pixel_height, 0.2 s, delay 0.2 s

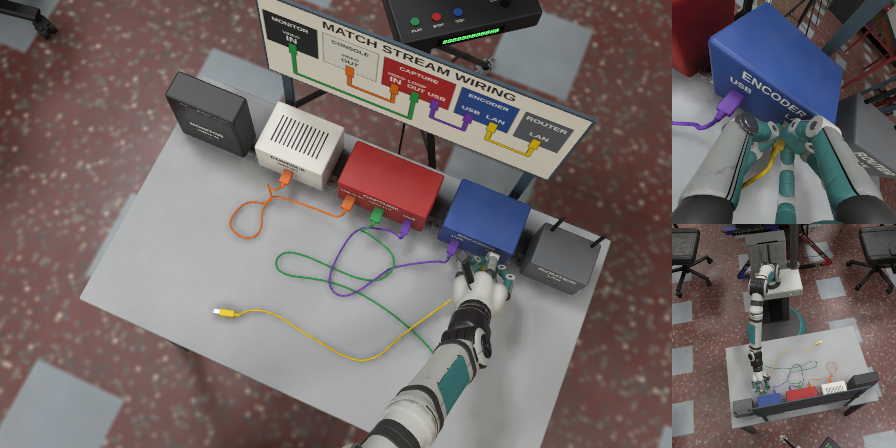R 291 1348 337, 31 61 73, 79 25 -56, 9, tips 0 -12 142, 8 -3 140, 6 8 140, -5 14 143, -13 -10 143. Base. Camera 1403, 0 95 30, 100 0 0

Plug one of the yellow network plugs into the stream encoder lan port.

R485263057506499497491t500503499i496502499m497495498r504489495l510507495 B500500500
